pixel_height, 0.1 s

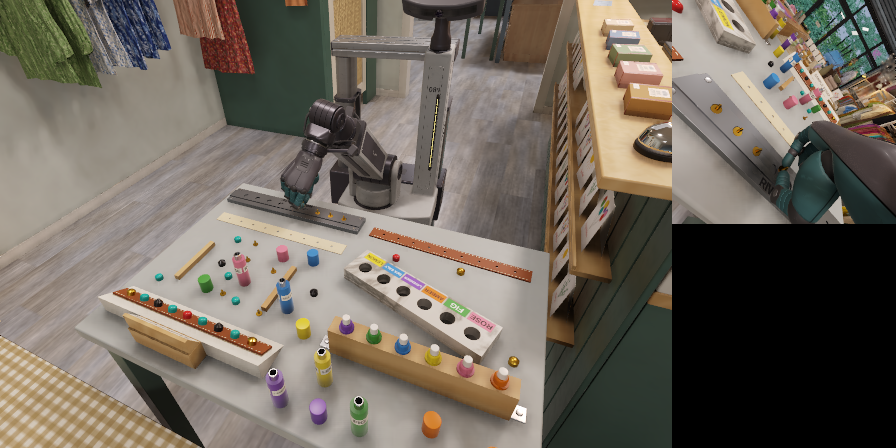R -115 559 785, -21 97 10, -42 0 -91, 0, tips 17 37 104, 20 57 104, 7 33 77, -8 29 70, -17 31 62. Base. Camera 581, -3 62 78, 100 5 0

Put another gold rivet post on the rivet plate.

R302208013t500501499i500498499m500500500r500500499l501500501 B500500500
